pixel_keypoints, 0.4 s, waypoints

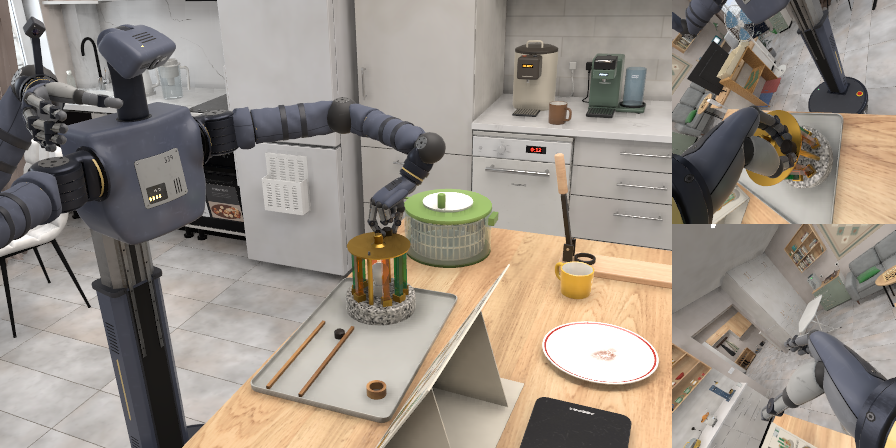R -354 -161 977, 93 22 -31, -37 35 -86, 96, tips 15 -12 123, 21 106 124, 4 106 125, -13 107 122, -28 104 102. L 125 13 1658, 6 92 38, 96 -15 23, 18, tips 16 -30 124, 23 -64 125, 6 -62 125, -11 -43 56, -22 -42 51. Camera 866, -6 -92 -40

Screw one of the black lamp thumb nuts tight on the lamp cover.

R187311499278319499223344499 L548435498557501502542507496t500503500i500497500m500497500r500500500l501500501
